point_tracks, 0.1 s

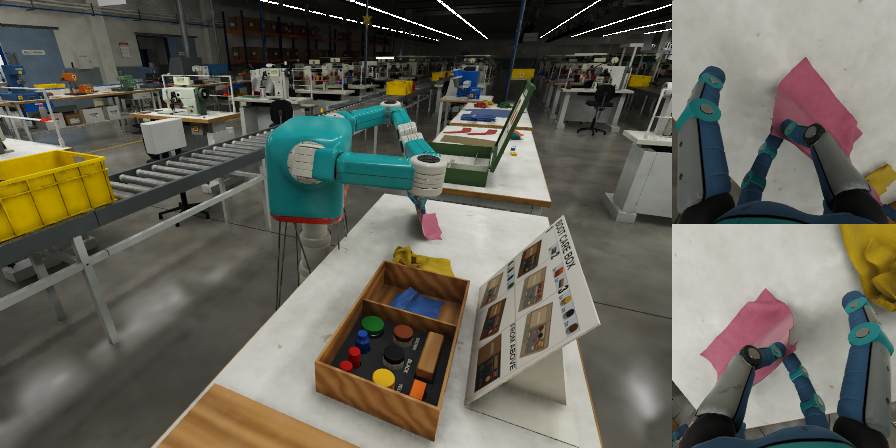R 304 -76 1238, 23 88 41, -97 17 19, 0, tips 0 -7 124, 75 0 122, 0 7 124, -76 0 122. L 328 -172 1442, 23 89 40, 97 -16 -19, 0, tips 0 5 124, 75 0 122, 0 -9 124, -75 0 122. Base. Camera 616, -1 -90 -43
0: (415.2, 170.1, 1.189)
1: (422.7, 201.3, 1.236)
2: (416.9, 202.3, 1.240)
3: (0.000, -0.007, 0.124)
4: (0.075, 0.000, 0.122)
5: (0.000, 0.007, 0.124)
6: (-0.076, 0.000, 0.122)
10: (409.6, 154.0, 1.394)
11: (416.2, 181.4, 1.440)
12: (411.2, 182.3, 1.444)
13: (0.000, 0.005, 0.124)
14: (0.075, 0.000, 0.122)
15: (0.000, -0.009, 0.124)
16: (-0.075, 0.000, 0.122)
base: (0.000, 0.000, 0.000)

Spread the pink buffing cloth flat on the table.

0: (412.1, 173.2, 1.195)
1: (418.3, 204.4, 1.243)
2: (412.7, 205.2, 1.247)
3: (0.000, 0.007, 0.116)
5: (0.000, -0.012, 0.112)
6: (-0.075, 0.000, 0.122)
10: (406.7, 156.8, 1.400)
11: (412.4, 184.2, 1.447)
12: (407.6, 184.9, 1.451)
13: (0.000, -0.009, 0.115)
15: (0.000, 0.011, 0.112)
16: (-0.075, 0.000, 0.121)
